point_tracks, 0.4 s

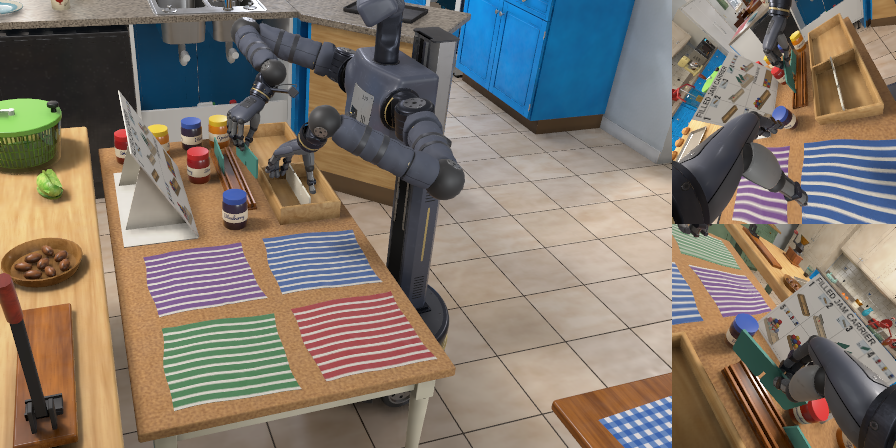R -260 -223 2014, -14 89 43, -65 25 -71, 0, tips 17 41 124, 20 57 126, 5 51 125, -12 47 120, -28 49 109. L -98 -107 1745, -5 85 52, 70 40 -59, 96, tips 15 12 123, 21 -106 124, 4 -106 125, -13 -107 122, -28 -104 102. Base. Camera 1035, 5 -85 -52
0: (246.6, 103.2, 1.962)
1: (245.7, 143.5, 2.021)
2: (240.4, 144.6, 2.007)
3: (0.017, 0.041, 0.124)
4: (0.020, 0.057, 0.126)
5: (0.005, 0.051, 0.125)
6: (-0.012, 0.047, 0.120)
7: (-0.028, 0.049, 0.109)
10: (296.4, 134.3, 1.683)
11: (311.3, 188.1, 1.711)
12: (279.7, 170.7, 1.780)
13: (0.015, 0.012, 0.123)
14: (0.021, -0.106, 0.124)
15: (0.004, -0.106, 0.125)
16: (-0.013, -0.107, 0.122)
17: (-0.028, -0.104, 0.102)
base: (0.000, 0.000, 0.000)

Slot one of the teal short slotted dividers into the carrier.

0: (256.5, 105.3, 1.954)
1: (255.6, 145.8, 2.013)
2: (251.8, 147.5, 1.996)
3: (0.015, 0.068, 0.110)
4: (0.020, 0.036, 0.117)
5: (0.005, 0.044, 0.121)
6: (-0.012, 0.045, 0.120)
7: (-0.028, 0.050, 0.109)
10: (296.4, 134.2, 1.683)
11: (311.2, 188.0, 1.711)
12: (279.7, 170.6, 1.780)
